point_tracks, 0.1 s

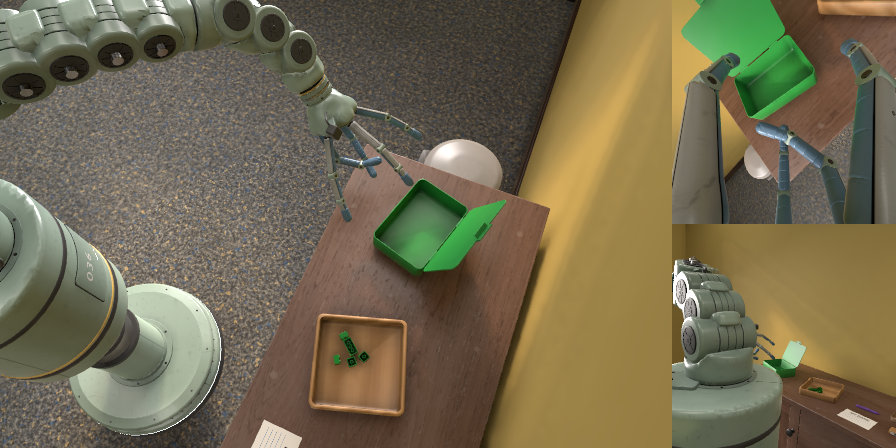R 73 -96 1014, 53 67 52, -58 -17 80, 81, tips 0 -100 191, 111 -36 184, -17 -23 158, -7 10 192, -111 -36 184. Camera 1785, -3 -41 -91
0: (340.4, 128.2, 0.951)
1: (389.1, 177.2, 0.973)
2: (356.5, 172.2, 1.054)
3: (0.000, -0.100, 0.191)
4: (0.111, -0.036, 0.184)
5: (-0.017, -0.023, 0.158)
6: (-0.007, 0.010, 0.192)
7: (-0.111, -0.036, 0.184)

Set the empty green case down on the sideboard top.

0: (337.1, 115.4, 0.923)
1: (386.7, 166.9, 0.945)
2: (353.4, 162.6, 1.026)
3: (0.000, -0.100, 0.192)
6: (-0.007, 0.009, 0.192)
7: (-0.112, -0.036, 0.185)
